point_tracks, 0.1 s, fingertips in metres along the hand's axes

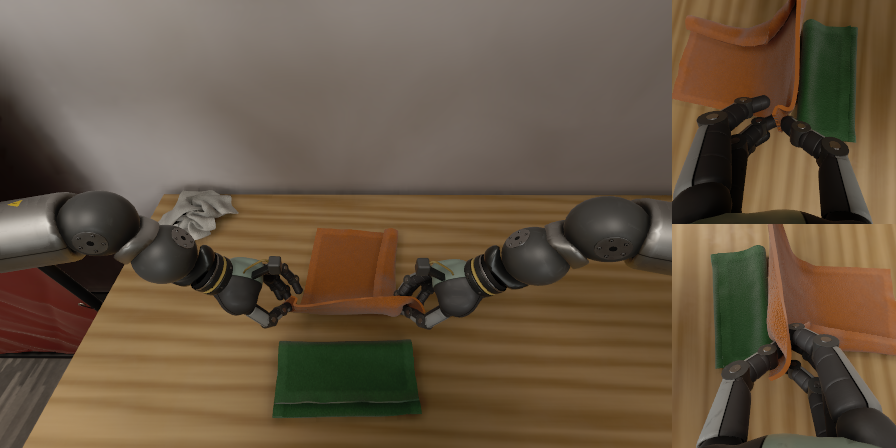R 131 152 552, -56 47 68, 3 -81 59, 0, tips 0 -5 144, 23 -4 144, 0 12 149, -23 -8 142. L -93 148 551, 56 47 68, 3 81 -58, 0, tips 0 5 142, 23 -24 147, 0 -11 148, -23 -24 147. Base. Head 0 49. Camera 1442, 0 -66 -75
0: (460.9, 283.7, 0.470)
1: (406.2, 310.8, 0.546)
2: (405.1, 300.3, 0.558)
3 thumb: (0.000, -0.005, 0.144)
4 index: (0.023, -0.004, 0.144)
5 middle: (0.000, 0.012, 0.149)
6 ring: (-0.023, -0.008, 0.142)
10: (232.9, 281.8, 0.469)
11: (284.1, 308.7, 0.546)
12: (284.8, 298.2, 0.557)
13 thumb: (0.000, 0.005, 0.142)
14 index: (0.023, -0.024, 0.147)
15 middle: (0.000, -0.011, 0.148)
16 ring: (-0.023, -0.024, 0.147)
base: (0.000, 0.000, 0.000)
head: (0.001, 0.850)

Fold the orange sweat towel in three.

0: (459.6, 270.7, 0.467)
1: (406.7, 299.7, 0.545)
2: (405.5, 289.3, 0.557)
3 thumb: (0.000, 0.015, 0.133)
4 index: (0.023, -0.009, 0.141)
5 middle: (0.000, -0.008, 0.140)
6 ring: (-0.023, -0.009, 0.142)
10: (231.7, 270.5, 0.468)
11: (284.2, 298.1, 0.544)
12: (284.9, 287.4, 0.555)
13 thumb: (0.000, -0.009, 0.135)
14 index: (0.023, -0.025, 0.147)
15 middle: (0.000, 0.006, 0.141)
head: (0.001, 0.852)
